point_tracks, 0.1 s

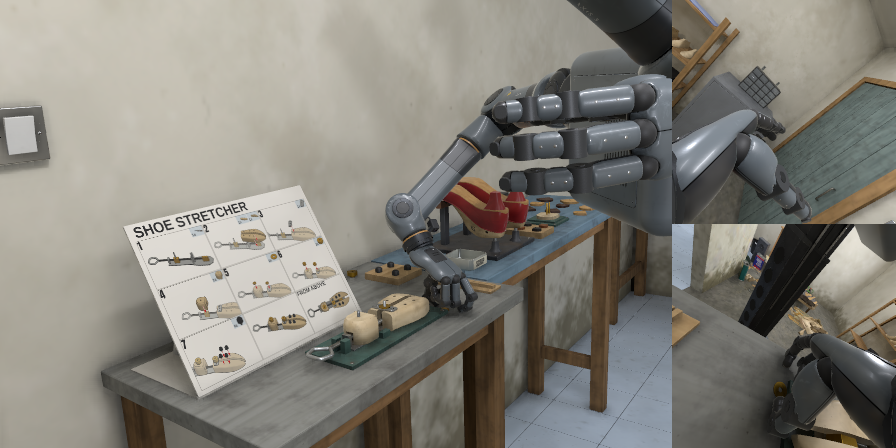R 228 177 1279, 6 98 21, 62 13 -78, 27, tips 17 16 108, 27 76 109, 6 44 75, -13 40 66. L 146 -77 469, -88 1 47, 45 -23 86, 96, tips 17 13 122, 29 -106 123, 6 -107 125, -18 -107 121. Base. Camera 465, -6 -97 -22
0: (445.1, 252.8, 1.253)
1: (437.6, 306.5, 1.297)
2: (455.0, 312.1, 1.260)
3: (0.017, 0.016, 0.108)
4: (0.027, 0.076, 0.109)
5: (0.006, 0.044, 0.075)
6: (-0.013, 0.040, 0.066)
10: (715.8, 105.0, 0.412)
11: (542.0, 114.4, 0.519)
12: (513.1, 128.8, 0.419)
13: (0.017, 0.013, 0.122)
14: (0.029, -0.106, 0.123)
15: (0.006, -0.107, 0.125)
16: (-0.018, -0.107, 0.121)
base: (0.000, 0.000, 0.000)

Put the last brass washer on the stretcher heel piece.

0: (445.2, 254.4, 1.253)
1: (437.7, 308.0, 1.297)
2: (455.1, 313.6, 1.260)
10: (715.6, 105.0, 0.413)
11: (541.9, 114.4, 0.519)
12: (513.0, 128.7, 0.419)
